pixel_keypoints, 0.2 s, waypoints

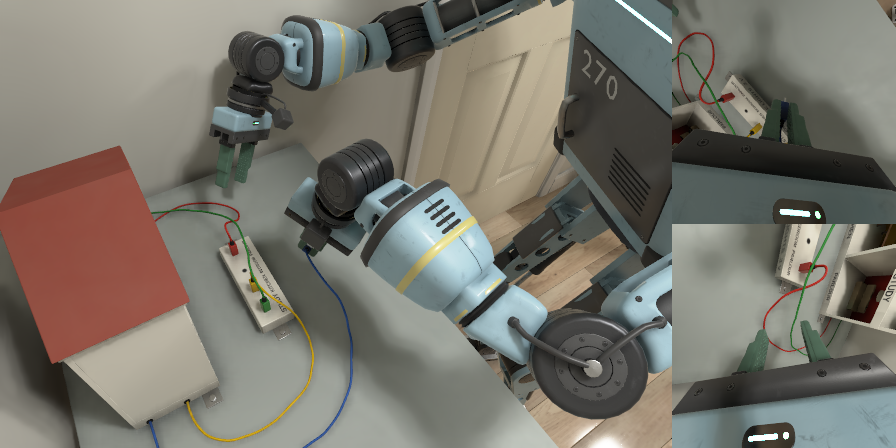R -184 -82 796, -27 90 35, -38 24 -89, 46. L -41 33 720, -31 45 84, 83 56 1, 11. Base. Camera 651, 2 -65 -76

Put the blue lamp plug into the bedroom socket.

R409330500 L482460515463534497454521502
